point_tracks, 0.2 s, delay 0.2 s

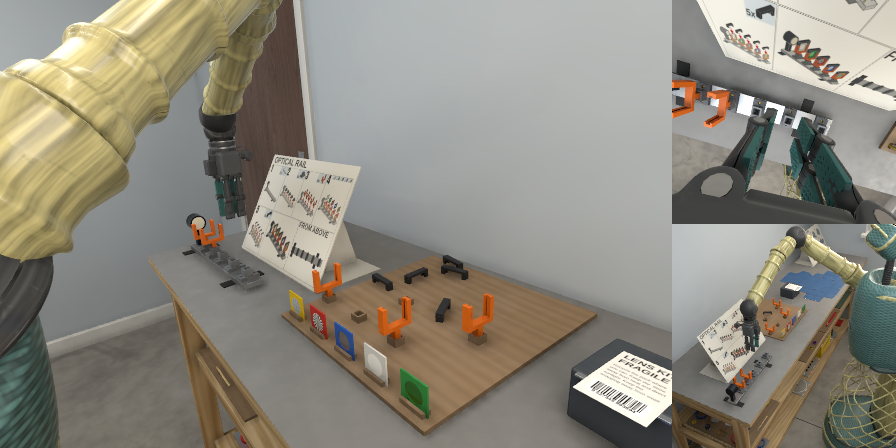R -263 -38 1054, 7 95 29, 59 20 -78, 30. Base. Camera 1284, -8 -95 -30
0: (224.0, 160.8, 1.019)
1: (227.4, 206.4, 1.074)
2: (235.0, 209.7, 1.035)
base: (0.000, 0.000, 0.000)

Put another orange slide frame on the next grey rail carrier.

0: (249.6, 167.5, 0.955)
1: (251.7, 215.8, 1.008)
2: (260.9, 219.6, 0.970)
